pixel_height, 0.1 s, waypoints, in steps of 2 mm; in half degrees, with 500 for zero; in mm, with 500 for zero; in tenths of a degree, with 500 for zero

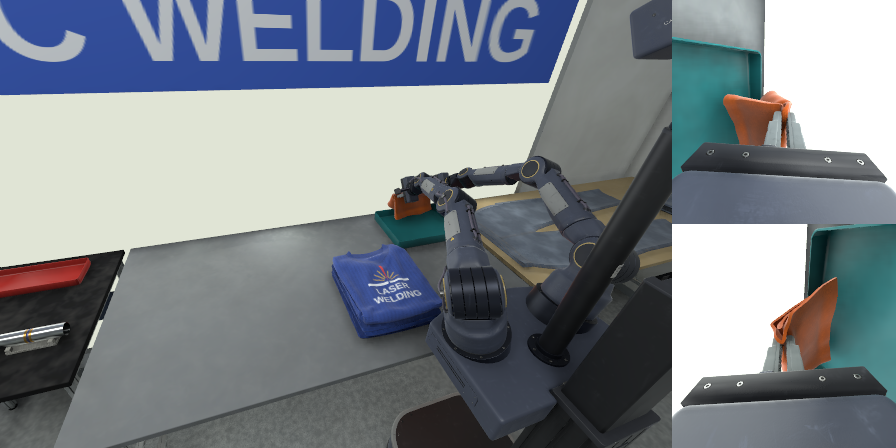R 457 652 1337, -51 59 62, 19 79 -58, 7. L 317 653 1293, -25 61 75, -19 -79 58, 7. Base. Camera 1614, 2 54 84, 100 -3 0

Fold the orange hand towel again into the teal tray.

R426193473500501499497 L399197473500499499498 B501500500
